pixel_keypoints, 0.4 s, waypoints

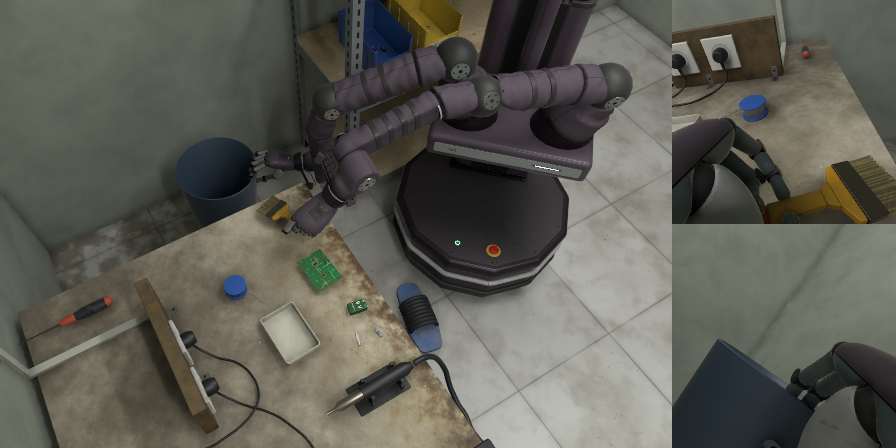R -274 -156 2007, -76 40 52, -65 -40 -64, 5, tips 15 29 139, 21 53 140, 3 46 140, -12 48 136, -28 68 121. L -101 -4 1514, -34 25 91, 65 -64 42, 4, tips 17 -27 122, 17 -55 124, 7 -38 65, -10 -36 57, -23 -36 52. Camera 1965, 0 -54 -84

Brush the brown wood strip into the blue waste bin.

R440416538418436538414433542t501522493i499492497m501494496r501497498l501498500 L476482511464498509460504511t500494498i502510494m500500500r500500500l500500500
